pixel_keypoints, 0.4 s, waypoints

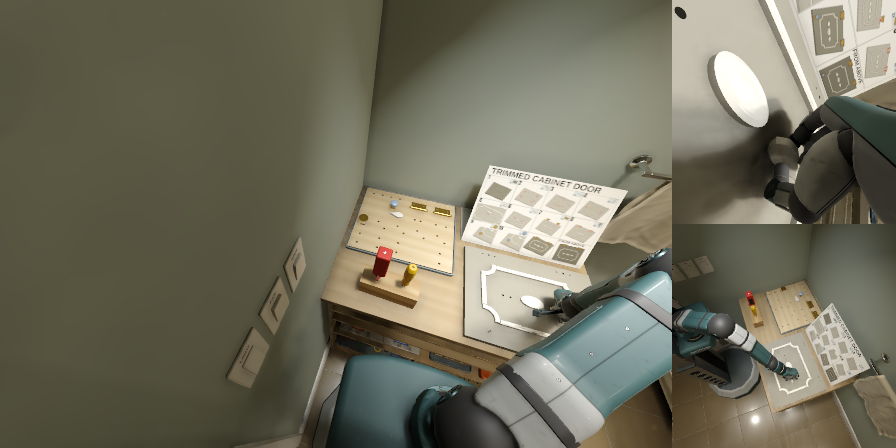R 722 292 811, 37 76 53, 45 -65 62, 0, tips 17 34 106, 19 56 108, 7 43 68. Base. Camera 837, 0 -62 -78

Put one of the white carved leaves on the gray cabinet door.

R728592513723637499722632494t500502499i500498499m500500500
